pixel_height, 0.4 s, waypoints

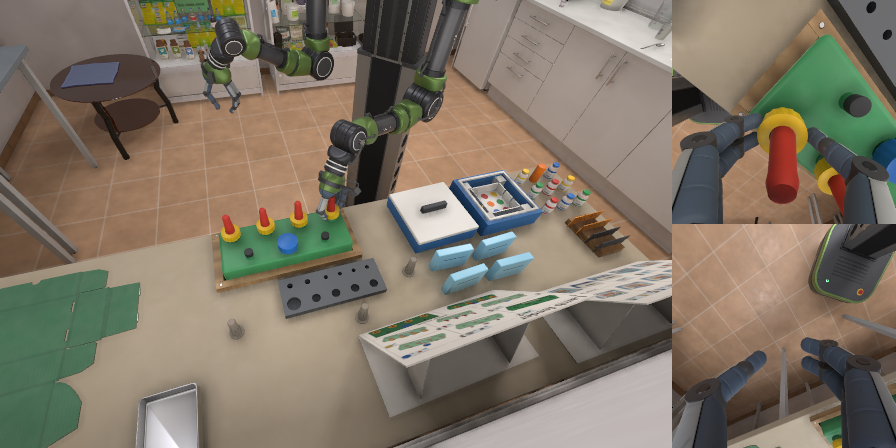R -361 602 1000, 0 100 0, 99 0 -15, 37, tips 0 -28 146, 12 27 147, -12 26 147. L 12 715 634, 0 100 0, -55 0 -83, 47, tips 0 32 145, 12 -32 147, -12 -32 147. Base. Camera 814, 3 78 63, 100 -4 0

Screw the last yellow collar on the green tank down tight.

R224105212500500500501t500499500i500500500m500500500 L331209098500431500505t500502500i500497500m500497500 B500500500
